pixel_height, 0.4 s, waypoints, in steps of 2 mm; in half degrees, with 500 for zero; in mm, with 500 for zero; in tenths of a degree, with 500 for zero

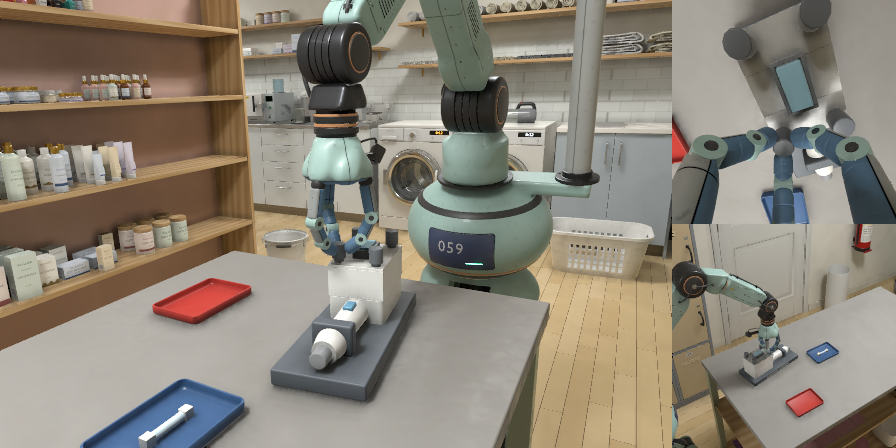R -2 211 685, -1 100 0, 33 0 -94, 14, tips 0 -15 145, 13 8 145, -13 7 145. Base. Camera 1145, -1 26 97, 100 3 0

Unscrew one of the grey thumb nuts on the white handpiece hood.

R338242467501389500486t500510495i487490492m514494492 B500500500
